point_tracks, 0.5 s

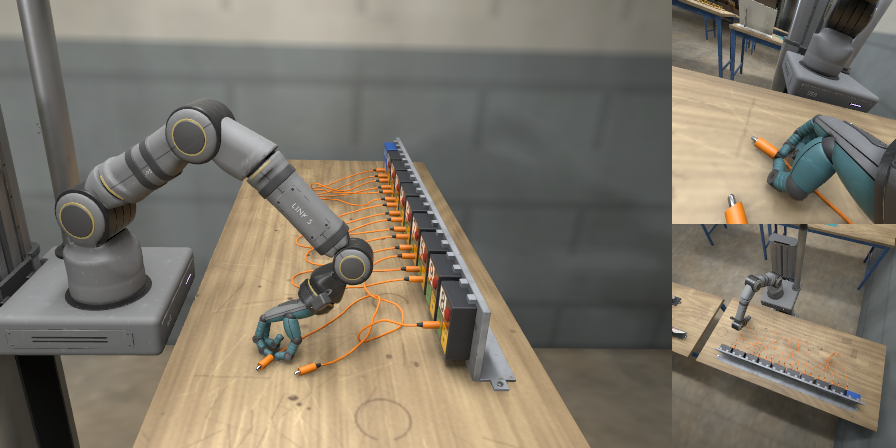R -106 225 891, -18 98 0, -90 -17 40, 0, tips 15 28 90, 16 44 91, 5 37 62. Base. Camera 1422, 3 -92 -40
0: (283.9, 287.6, 0.891)
1: (276.2, 360.2, 0.887)
2: (265.8, 356.9, 0.895)
3: (0.015, 0.028, 0.090)
4: (0.016, 0.044, 0.091)
5: (0.005, 0.037, 0.062)
base: (0.000, 0.000, 0.000)

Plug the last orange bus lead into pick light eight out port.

0: (283.8, 265.0, 0.874)
1: (275.8, 338.9, 0.871)
2: (265.3, 335.8, 0.879)
3: (0.015, 0.032, 0.089)
4: (0.016, 0.041, 0.090)
5: (0.005, 0.037, 0.057)
